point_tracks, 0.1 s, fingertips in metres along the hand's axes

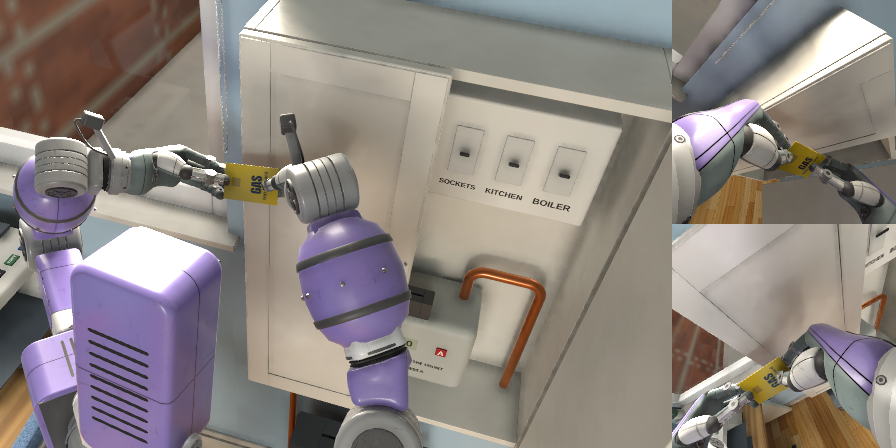R -98 -54 940, -75 10 65, 63 -17 75, 0, tips 17 50 122, 21 60 124, 4 60 126, -15 126 113. L -168 -68 966, 95 30 -9, -20 36 -91, 0, tips 15 -43 124, 20 -54 125, 4 -52 125, -12 -45 120. Camera 1031, 7 -75 -66
0: (329.0, 173.8, 0.862)
1: (262.2, 186.8, 0.932)
2: (272.0, 185.1, 0.947)
3 thumb: (0.017, 0.050, 0.122)
4 index: (0.021, 0.060, 0.124)
5 middle: (0.004, 0.060, 0.126)
6 ring: (-0.015, 0.126, 0.113)
10: (147.2, 153.5, 0.977)
11: (219.3, 179.2, 0.957)
12: (224.1, 175.3, 0.975)
13 thumb: (0.015, -0.043, 0.124)
14 index: (0.020, -0.054, 0.125)
15 middle: (0.004, -0.052, 0.125)
16 ring: (-0.012, -0.045, 0.120)

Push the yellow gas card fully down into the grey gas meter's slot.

0: (330.0, 173.3, 0.861)
1: (263.1, 186.3, 0.932)
2: (273.0, 184.7, 0.947)
3 thumb: (0.021, 0.071, 0.110)
4 index: (0.020, 0.046, 0.118)
5 middle: (0.005, 0.049, 0.121)
6 ring: (-0.015, 0.127, 0.113)
10: (147.6, 153.7, 0.976)
11: (219.6, 179.6, 0.957)
12: (224.5, 175.6, 0.975)
13 thumb: (0.015, -0.050, 0.122)
14 index: (0.020, -0.050, 0.124)
15 middle: (0.004, -0.049, 0.124)
